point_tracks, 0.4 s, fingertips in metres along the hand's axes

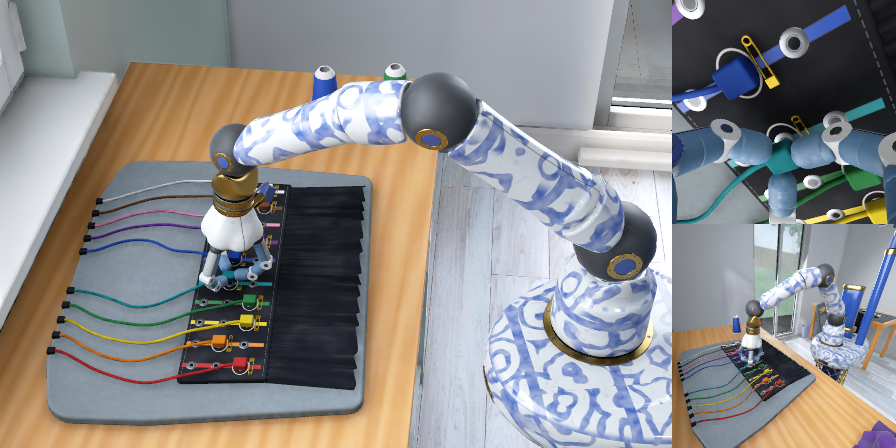R -165 83 1729, -10 75 66, 45 62 -64, 17, tips 0 -17 133, 12 7 132, -17 9 133. Camera 1245, -2 -75 -66
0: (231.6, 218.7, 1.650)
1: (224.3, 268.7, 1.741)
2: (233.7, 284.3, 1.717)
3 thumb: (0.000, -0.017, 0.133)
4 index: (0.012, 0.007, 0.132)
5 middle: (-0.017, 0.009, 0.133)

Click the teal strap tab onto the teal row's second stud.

0: (232.0, 220.4, 1.652)
1: (226.8, 273.4, 1.738)
2: (232.4, 282.7, 1.724)
3 thumb: (0.000, -0.001, 0.121)
4 index: (-0.006, -0.004, 0.116)
5 middle: (0.006, -0.004, 0.113)
